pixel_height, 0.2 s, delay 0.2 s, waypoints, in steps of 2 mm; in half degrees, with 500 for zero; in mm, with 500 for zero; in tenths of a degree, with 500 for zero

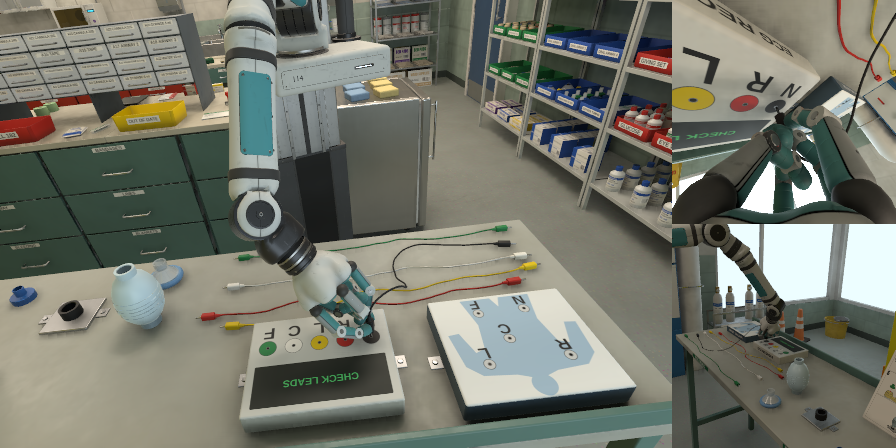R 7 467 418, 61 77 -16, 74 -63 -22, 18, tips 0 30 94, 11 -2 143, -2 -8 127, 7 -11 109, -12 -2 143. Base. Camera 1381, -5 54 84, 100 10 0

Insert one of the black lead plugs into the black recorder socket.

R367325452500500500509t500497506i483501489m492493488r505494486l517501489
